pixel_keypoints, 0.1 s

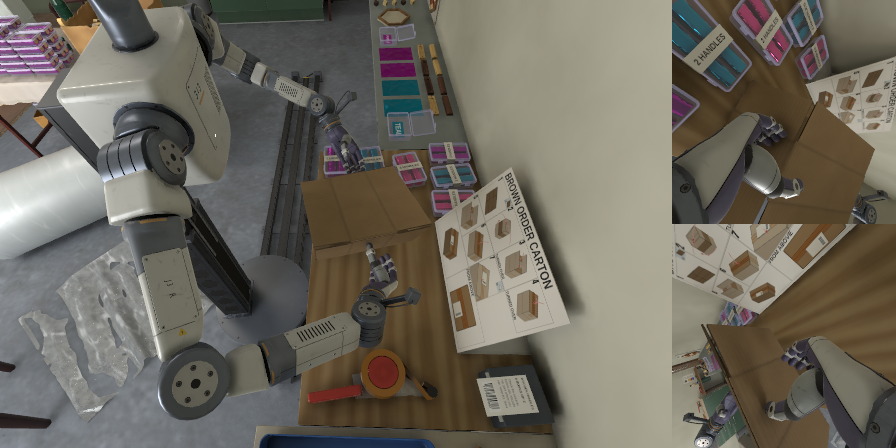R 107 76 826, -14 -81 57, 58 40 71, 68, tips 16 6 125, 21 89 125, 4 90 125, -12 90 121, -27 90 109. L 57 -188 1013, 16 82 -55, -57 -38 -73, 70, tips 15 -5 124, 21 -89 125, 4 -90 125, -13 -90 122, -28 -92 108. Base. Camera 1719, -5 -56 -82

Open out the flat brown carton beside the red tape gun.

R554614483539534478551558492t500497500i500500500m500500500r500500500l500501499 L520370489521397489530421488t500500500i500500500m500500500r500500500l500500500 B500500500
